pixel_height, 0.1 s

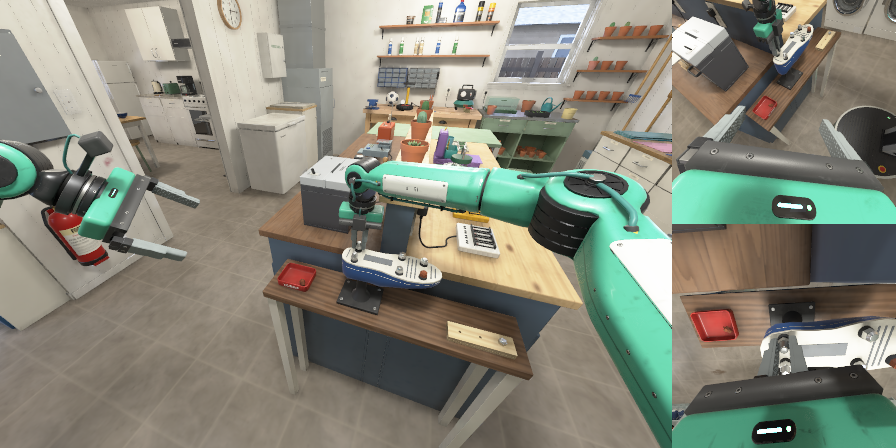R 66 425 533, 0 100 0, 98 0 -22, 15. L -274 245 358, 68 65 34, 16 32 -93, 110. Base. Camera 617, 0 56 83, 100 0 0

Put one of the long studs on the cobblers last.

R358243195500500500485 L184225373 B500500500
